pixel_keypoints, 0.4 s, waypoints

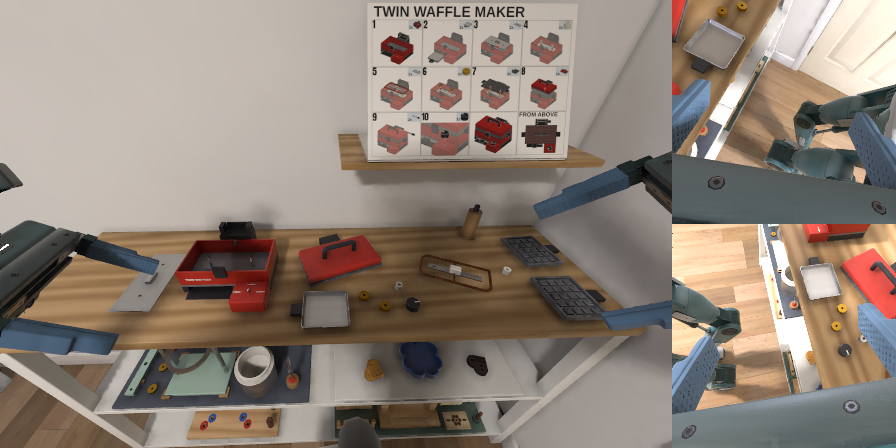R 233 29 241, -72 42 55, 3 -77 63, 110. L -241 85 292, 80 39 46, 25 47 -84, 110. Base. Head 4 36. Camera 521, 0 -81 -58

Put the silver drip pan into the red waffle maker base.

R904454500 L146558500 B548565532 E500501
